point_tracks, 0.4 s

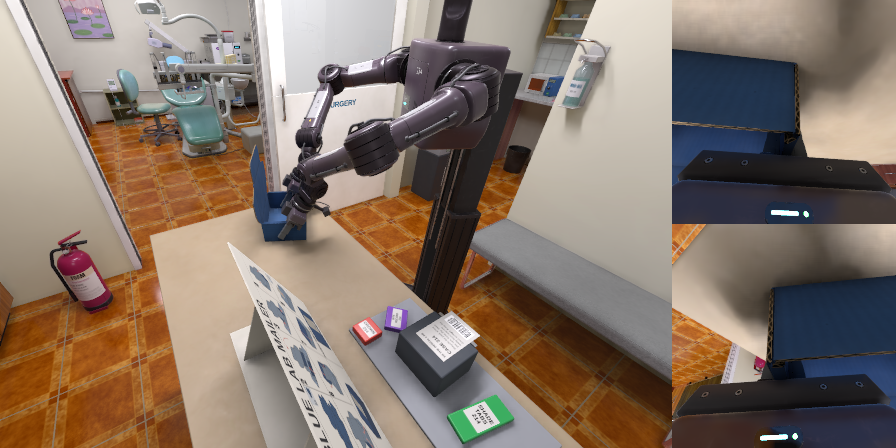R -206 -81 1188, -53 73 44, 11 57 -82, 9. L -181 33 1013, -55 72 42, 12 57 -81, 8. Base. Camera 635, 2 -82 -57
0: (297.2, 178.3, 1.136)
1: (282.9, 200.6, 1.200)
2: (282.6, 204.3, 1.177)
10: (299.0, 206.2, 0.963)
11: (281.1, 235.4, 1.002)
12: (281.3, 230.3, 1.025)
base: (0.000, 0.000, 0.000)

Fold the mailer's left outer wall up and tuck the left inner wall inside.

0: (298.1, 180.4, 1.141)
1: (283.2, 202.9, 1.200)
2: (283.1, 205.5, 1.184)
10: (298.6, 211.8, 0.976)
11: (281.0, 240.8, 1.013)
12: (281.1, 235.1, 1.039)
base: (0.000, 0.000, -0.001)
